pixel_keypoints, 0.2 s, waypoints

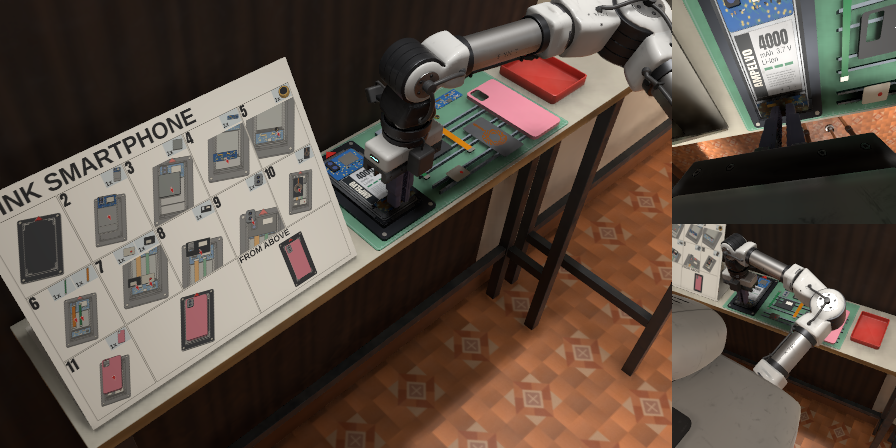R 94 -43 1056, -1 68 73, 76 -48 45, 8. Base. Camera 783, 1 -68 -74

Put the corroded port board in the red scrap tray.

R570357497558454499568445495 B500500500
